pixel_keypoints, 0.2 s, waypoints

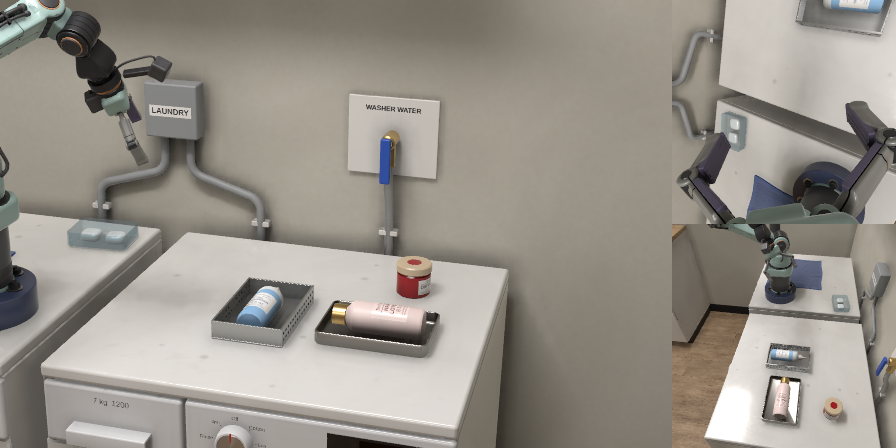R -285 -121 1633, 29 66 70, 22 66 -72, 92. Camera 750, 2 -94 -35

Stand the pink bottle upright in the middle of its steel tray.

hold
